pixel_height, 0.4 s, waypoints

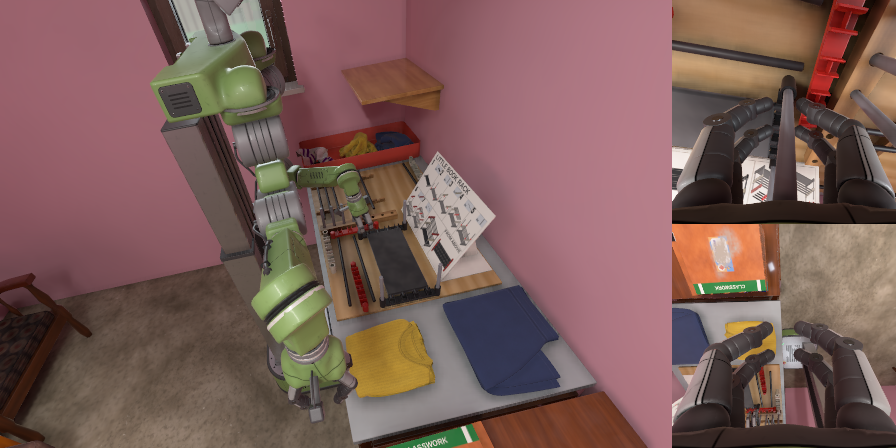R -94 565 225, 0 100 0, -99 0 -17, 23, tips 18 -20 147, 18 19 147, -18 19 147, -18 -20 146. L 0 874 971, 17 98 1, -29 4 96, 24, tips 18 20 147, 18 -20 146, -18 -20 146, -18 20 146. Base. Camera 952, -9 66 75, 99 13 0

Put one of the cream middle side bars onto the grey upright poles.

R324388387500500500501t500500500i500501500m500500500r500500500 L358206182499511501509t500504500i500496500m500496500r500504500 B500500500
